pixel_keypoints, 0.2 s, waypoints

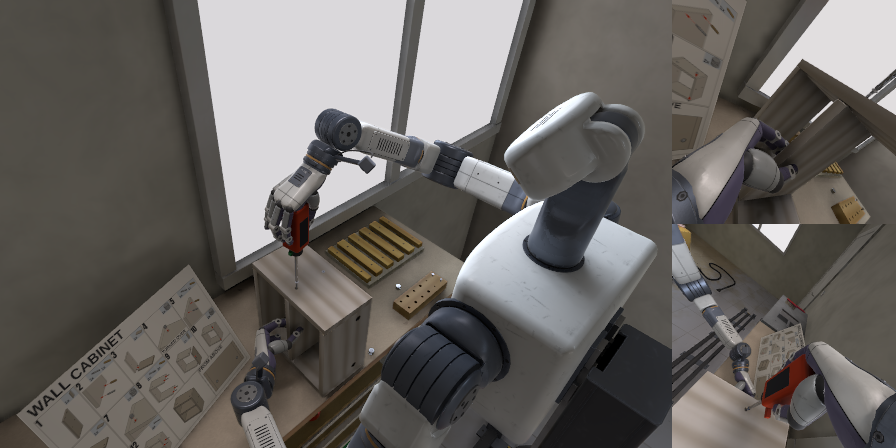R -80 20 919, -9 82 56, -72 33 -61, 36, tips 8 18 123, 20 67 126, 4 70 126, -13 62 122, -27 86 110. L -101 253 1111, 72 -26 64, 66 52 -54, 10, tips 19 -34 124, 23 -59 126, 7 -59 125, -10 -43 56, -22 -42 51. Base. Camera 1031, 4 -77 -64

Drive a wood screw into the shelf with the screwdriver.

R462438503467509498452520508t501534490i500478492m500485495r501495498l500500500 L417689502461661505455653500t498475490i498516494m498510496r500500500l500500500 B500500500
